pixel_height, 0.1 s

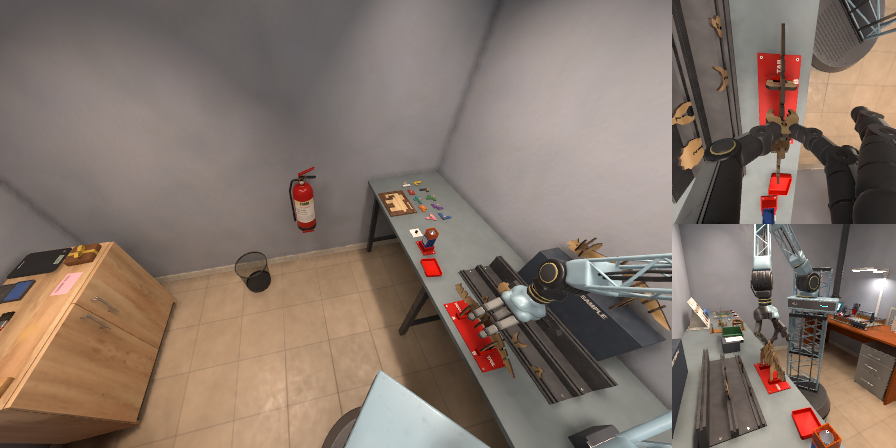R 576 792 313, -9 100 -1, -97 -9 -21, 7, tips 0 -15 175, 30 96 176, 0 16 177, -30 95 176. Base. Camera 979, 0 71 70, 100 0 0

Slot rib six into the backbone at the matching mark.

R499320180500500500493t500525487i500500500m500461477r500500500 B500500500
